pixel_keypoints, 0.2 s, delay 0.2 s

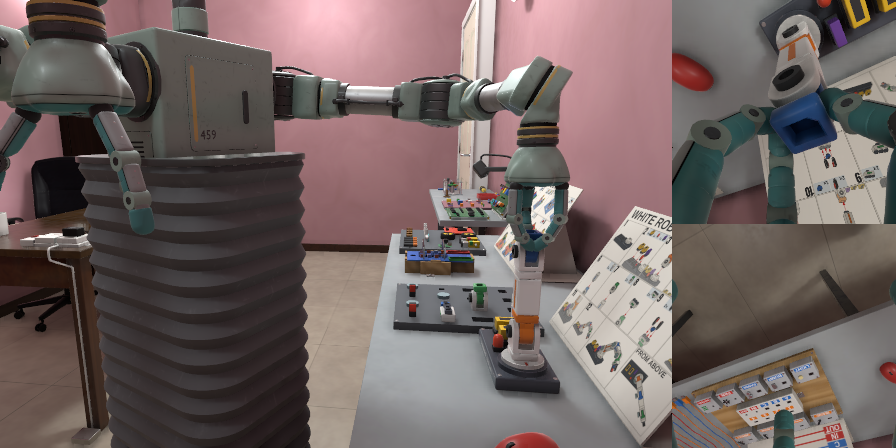R -231 -12 432, 1 98 19, 90 -9 43, 142, tips 0 -82 147, 71 41 147, -71 41 147. L 313 28 731, 1 99 13, 15 -13 98, 16, tips 0 34 146, 5 -5 146, -4 -5 146. Base. Camera 413, -2 -98 -18

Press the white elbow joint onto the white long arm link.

R239281501 L698411499690519512700528487t500524500i508497500m492498500 B500500500
